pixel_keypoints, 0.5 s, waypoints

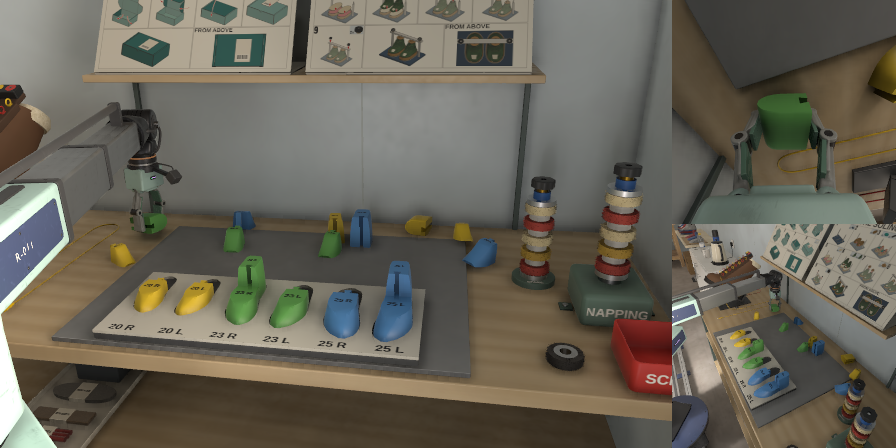R -438 -6 1396, 1 94 33, -44 30 -85, 53. Base. Camera 532, -2 -93 -37

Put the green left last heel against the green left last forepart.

R330436418339508422335523422
